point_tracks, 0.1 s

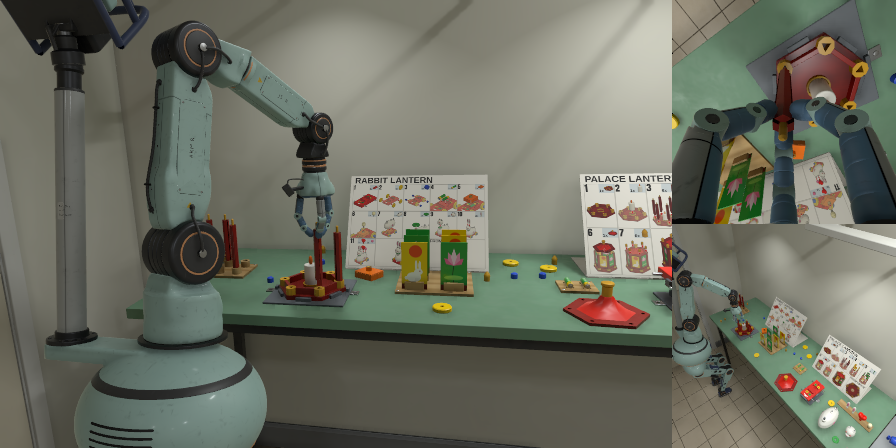R -47 19 1278, 3 98 21, -30 -19 93, 14, tips 0 -16 146, 13 7 146, -13 7 146. Base. Camera 1274, -4 -98 -21
0: (314.0, 182.2, 1.253)
1: (317.9, 231.9, 1.262)
2: (314.2, 229.1, 1.294)
3: (0.000, -0.016, 0.146)
4: (0.013, 0.007, 0.146)
5: (-0.013, 0.007, 0.146)
base: (0.000, 0.000, 0.000)

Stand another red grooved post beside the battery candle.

0: (314.1, 184.3, 1.254)
1: (317.2, 233.3, 1.270)
2: (315.0, 231.6, 1.288)
3: (0.000, -0.008, 0.143)
4: (0.002, 0.001, 0.140)
5: (-0.001, 0.001, 0.140)
